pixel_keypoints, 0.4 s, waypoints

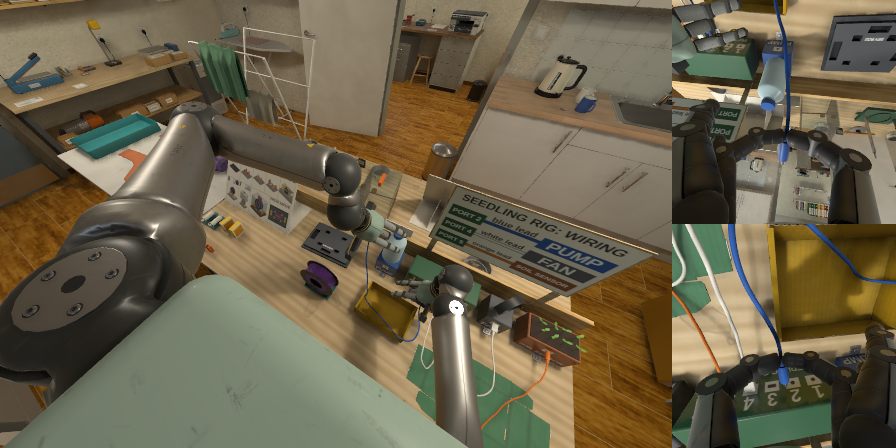R 281 268 752, -7 55 83, -83 -49 26, 0, tips 0 -13 129, 23 92 138, 0 5 132, -23 92 137. L 112 19 650, 40 19 90, -80 -40 44, 0, tips 0 12 129, 23 -78 145, 0 -6 131, -23 -78 145. Base. Camera 837, 0 -63 -78

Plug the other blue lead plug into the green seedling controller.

R594602522580620518577617515t500503498i500501499m500494496r500501499 L526496500t500495497i500500500m500508495r500500500 B500500500
